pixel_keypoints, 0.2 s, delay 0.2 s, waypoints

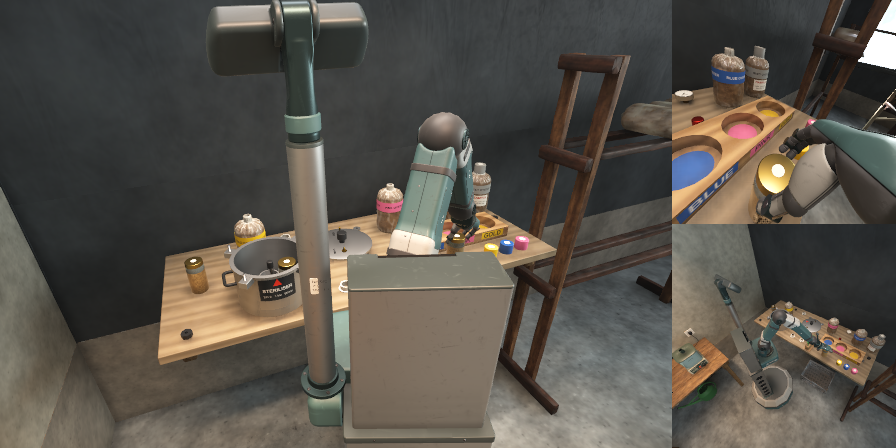R 417 45 1288, -17 64 75, 87 -26 41, 66, tips 15 7 125, 24 88 126, 6 88 125. Base. Camera 762, -4 -89 -46

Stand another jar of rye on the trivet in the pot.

R635484502612523503628514500t500502500i500497500m500495500 B500500500
